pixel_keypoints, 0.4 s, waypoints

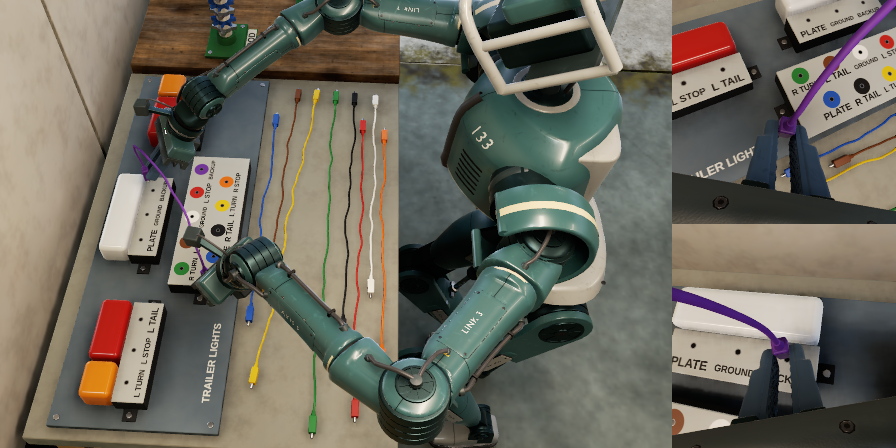R -362 -106 1416, -59 59 55, -29 -79 54, 12. L -211 89 1207, -47 16 87, 62 -64 46, 12. Base. Camera 1214, 0 -57 -83

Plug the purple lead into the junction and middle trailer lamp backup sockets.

R346361504318427506317416501 L399567501378571498370583503
